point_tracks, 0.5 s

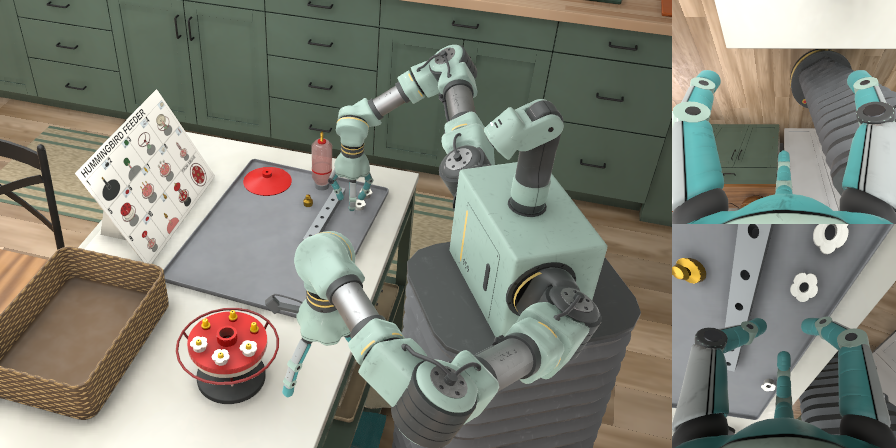R 41 -67 2145, -1 78 63, 89 30 -36, 46, tips 0 -31 147, 27 16 147, -27 15 147. L -18 237 1361, -1 78 63, -23 -61 76, 142, tips 0 82 147, 71 -41 147, -71 -41 147. Base. Camera 1362, 1 -78 -63
0: (351.2, 160.8, 2.069)
1: (339.3, 194.3, 2.156)
2: (361.3, 201.4, 2.133)
3: (0.000, -0.031, 0.147)
4: (0.027, 0.016, 0.147)
5: (-0.027, 0.015, 0.147)
10: (324.2, 312.4, 1.286)
11: (314.0, 328.6, 1.422)
12: (335.2, 399.5, 1.299)
13: (0.000, 0.082, 0.147)
14: (0.071, -0.041, 0.147)
15: (-0.071, -0.041, 0.147)
base: (0.000, 0.000, 0.000)

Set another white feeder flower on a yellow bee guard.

0: (360.0, 156.7, 2.121)
1: (348.1, 189.5, 2.208)
2: (369.5, 196.6, 2.184)
5: (-0.027, 0.015, 0.146)
10: (324.3, 312.4, 1.285)
11: (314.1, 328.6, 1.422)
12: (335.2, 399.5, 1.299)
base: (0.000, 0.000, -0.001)
